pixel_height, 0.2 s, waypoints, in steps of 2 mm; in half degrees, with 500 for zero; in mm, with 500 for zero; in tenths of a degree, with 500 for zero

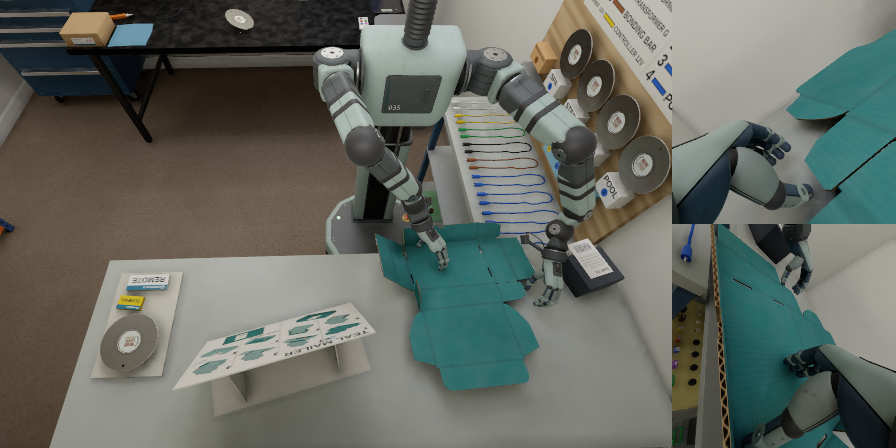R 303 999 467, 1 98 -20, 69 -15 -71, 81, tips 12 -12 102, 18 89 104, 3 90 105, -11 91 102. L 582 987 332, -31 89 -34, -6 34 94, 44, tips 13 -11 105, 18 -68 105, 3 -68 105, -10 -68 102. Base. Camera 1874, 0 86 50, 100 0 0

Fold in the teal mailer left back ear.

R430255435499500499493t502505501i500500500m499500500r500500500 L532294444500500500501t500500500i500501500m500500500r500500500 B500500500
